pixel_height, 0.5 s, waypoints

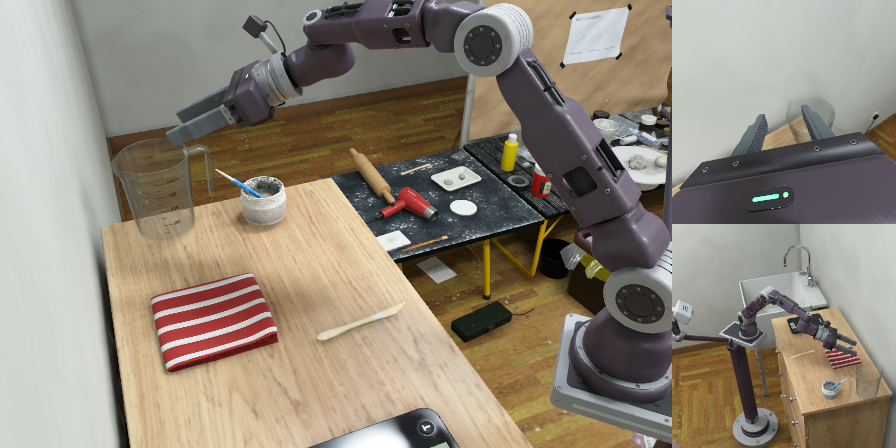R -236 414 822, -90 44 0, 0 0 100, 60. Camera 641, 0 59 81, 100 1 0

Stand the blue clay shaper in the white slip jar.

done
